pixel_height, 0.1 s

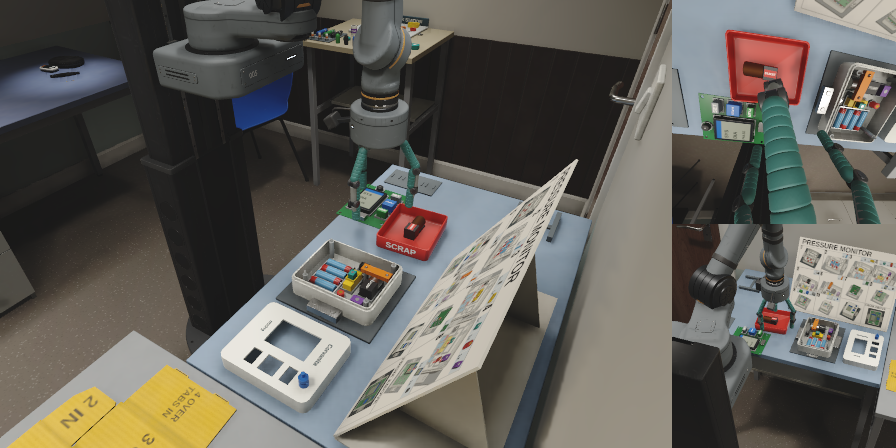R 71 503 748, 1 100 -1, 35 -1 -94, 113. Base. Camera 588, -1 60 80, 100 1 0

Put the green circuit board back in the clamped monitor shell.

R375193086500481500500 B500500500
